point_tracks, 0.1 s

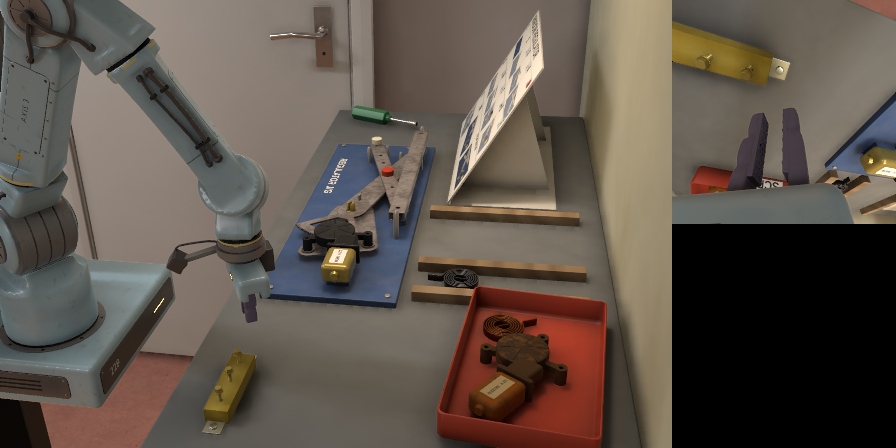R -129 120 1199, 5 89 45, -31 -42 85, 16. Base. Camera 727, -4 -89 -46
0: (238.6, 232.5, 1.145)
1: (249.5, 311.3, 1.184)
2: (244.2, 299.0, 1.215)
base: (0.000, 0.000, 0.000)

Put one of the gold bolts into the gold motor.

0: (227.0, 251.0, 1.126)
1: (236.7, 330.9, 1.164)
2: (234.9, 317.3, 1.196)
